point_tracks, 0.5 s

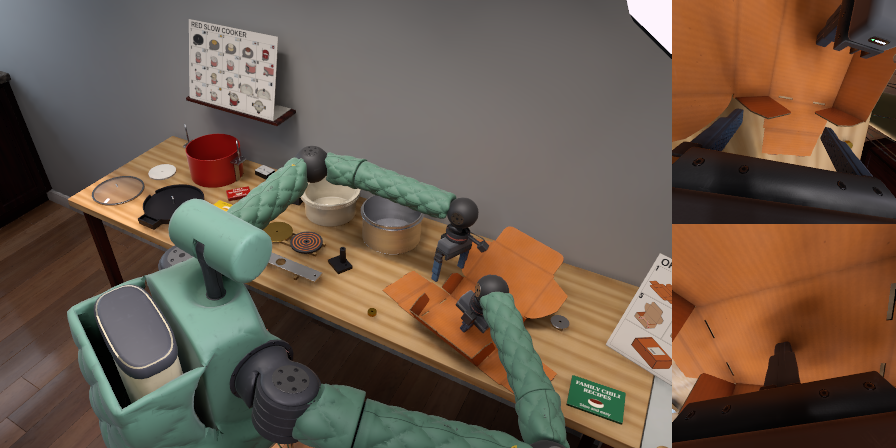R 384 307 1662, -17 61 77, 62 68 -40, 0. L 344 142 1709, -9 83 54, -78 29 -56, 109. Base. Camera 1289, -2 -79 -62
0: (478.9, 306.2, 1.570)
1: (461.7, 323.7, 1.666)
2: (466.5, 328.8, 1.658)
10: (455.4, 237.2, 1.643)
11: (433.2, 276.6, 1.673)
12: (461.2, 262.6, 1.745)
base: (0.000, 0.000, 0.000)

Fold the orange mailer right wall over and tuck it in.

0: (478.2, 308.1, 1.575)
1: (461.3, 325.7, 1.672)
2: (466.1, 330.7, 1.663)
10: (453.8, 243.2, 1.650)
11: (431.9, 282.3, 1.680)
12: (459.8, 267.8, 1.752)
